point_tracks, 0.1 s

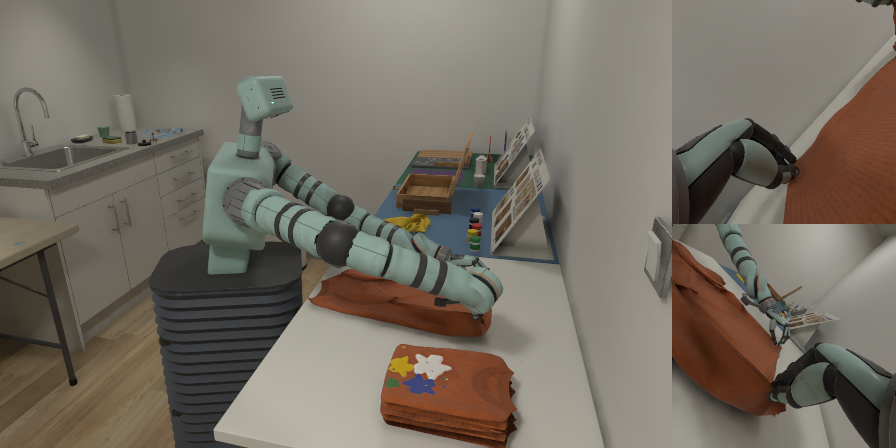R 325 206 1174, 14 78 61, 34 -61 71, 0, tips 12 33 105, 18 41 105, 2 38 106. L 411 169 1429, 59 81 -1, -66 49 56, 2, tips 13 -33 104, 17 -47 106, 3 -47 105. Base. Camera 690, -3 -94 -35
0: (476.9, 274.8, 1.101)
1: (474.6, 315.4, 1.167)
2: (475.8, 309.0, 1.181)
3: (0.012, 0.033, 0.105)
4: (0.018, 0.041, 0.105)
5: (0.002, 0.038, 0.106)
10: (455.6, 248.4, 1.430)
11: (477.7, 284.4, 1.435)
12: (484.0, 281.2, 1.423)
13: (0.013, -0.033, 0.104)
14: (0.017, -0.047, 0.106)
15: (0.003, -0.047, 0.105)
base: (0.000, 0.000, 0.000)

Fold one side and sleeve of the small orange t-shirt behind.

0: (479.7, 268.2, 1.124)
1: (476.1, 312.5, 1.177)
2: (477.2, 307.0, 1.193)
3: (0.017, 0.066, 0.088)
4: (0.015, 0.021, 0.095)
5: (0.005, 0.028, 0.099)
10: (455.5, 249.2, 1.432)
11: (475.8, 286.0, 1.440)
12: (485.5, 281.0, 1.422)
13: (0.011, -0.021, 0.107)
14: (0.017, -0.046, 0.105)
